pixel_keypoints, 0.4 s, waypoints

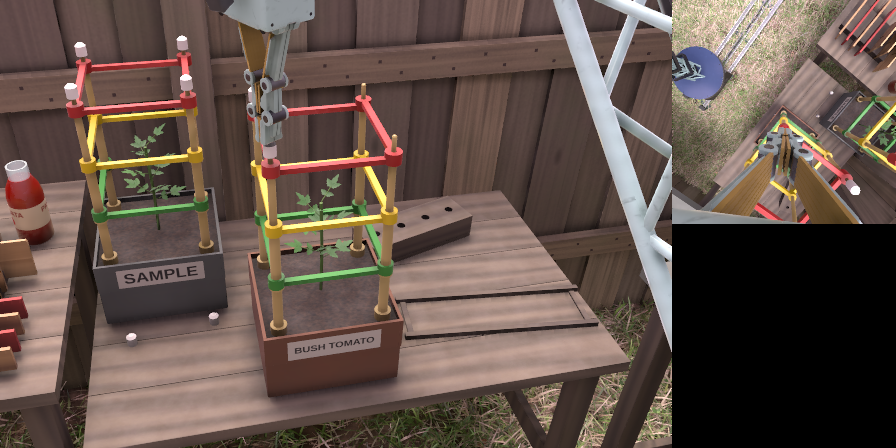R -97 -139 977, -1 81 58, -68 -44 59, 0. Base. Camera 1000, 1 -81 -58

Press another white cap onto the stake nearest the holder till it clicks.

R395221481413354471391335492 B500500500
